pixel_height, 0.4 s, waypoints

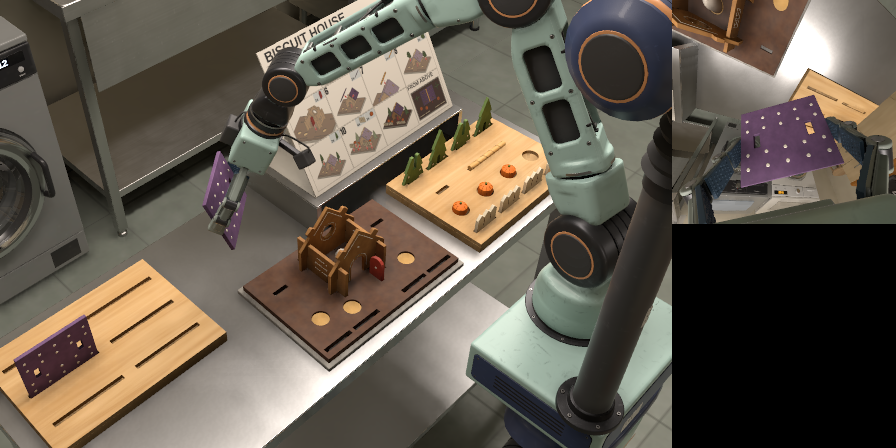R -187 948 1027, -43 90 5, -8 2 -100, 129. Base. Camera 1196, 0 70 71, 100 0 0

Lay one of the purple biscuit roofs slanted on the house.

R295187220502456476497 B500500500
